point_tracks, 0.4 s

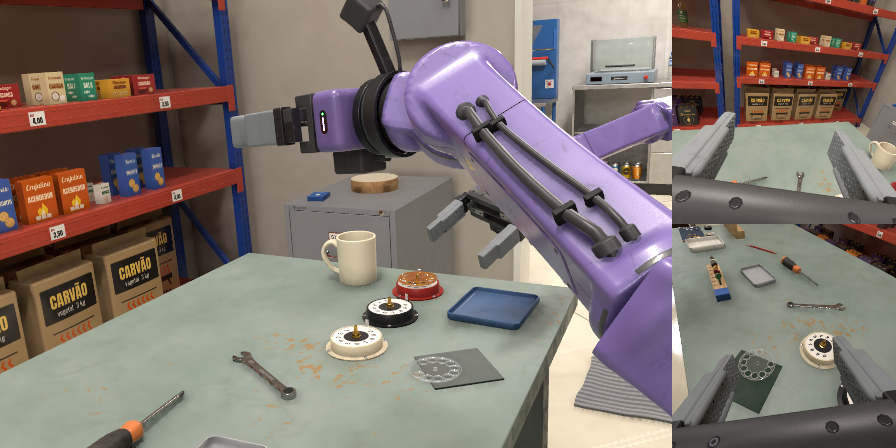R 187 30 966, -73 59 -33, -61 -36 71, 94. L -48 -94 627, -68 -4 73, 73 -17 67, 94. Camera 444, -6 -97 -25
0: (510.0, 196.4, 1.005)
1: (488.2, 257.7, 0.926)
2: (431.8, 228.7, 1.006)
10: (374.8, 116.3, 0.539)
11: (328.4, 123.1, 0.665)
12: (237.7, 131.0, 0.589)

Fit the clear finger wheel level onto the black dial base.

0: (478.5, 212.6, 0.966)
1: (480.7, 291.3, 0.895)
2: (409.2, 264.9, 0.951)
10: (375.0, 116.2, 0.539)
11: (328.7, 122.9, 0.665)
12: (237.9, 130.8, 0.589)
